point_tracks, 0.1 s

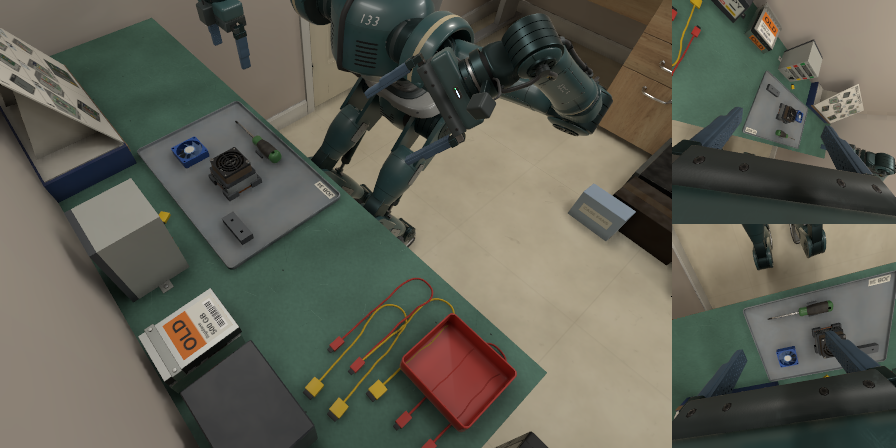R -235 -387 930, 1 58 82, 64 63 -45, 110. L 89 -153 642, -78 36 50, -55 -79 -28, 110. Base. Camera 778, -1 -58 -82
0: (216.7, -5.7, 0.831)
1: (214.8, 37.1, 0.959)
2: (245.5, 62.6, 0.900)
10: (466.4, 82.5, 0.582)
11: (371.0, 87.0, 0.624)
12: (413.8, 159.1, 0.661)
base: (0.000, 0.000, 0.000)

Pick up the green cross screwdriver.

0: (216.7, -5.9, 0.831)
1: (214.8, 36.9, 0.958)
2: (245.5, 62.5, 0.900)
10: (461.8, 80.3, 0.582)
11: (366.3, 73.2, 0.613)
12: (400.6, 151.6, 0.657)
